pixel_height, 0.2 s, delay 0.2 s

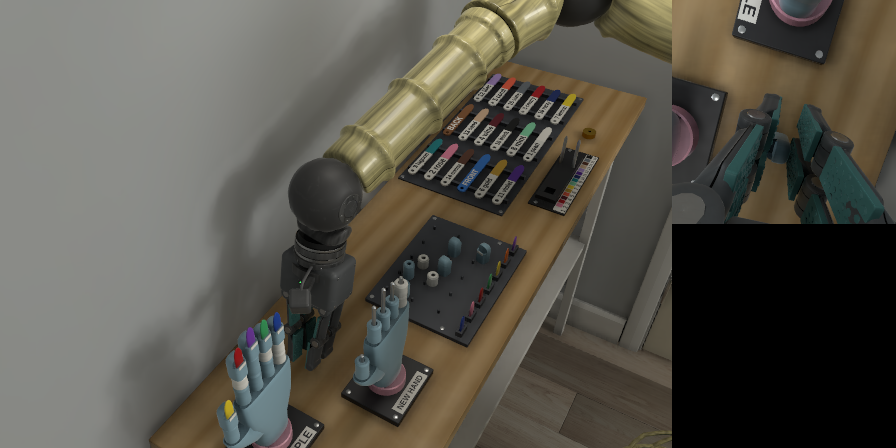R -57 744 582, -12 97 -19, -84 0 55, 17. Camera 791, -2 67 74, 100 3 0

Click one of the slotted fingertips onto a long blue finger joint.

R312319130500500500483
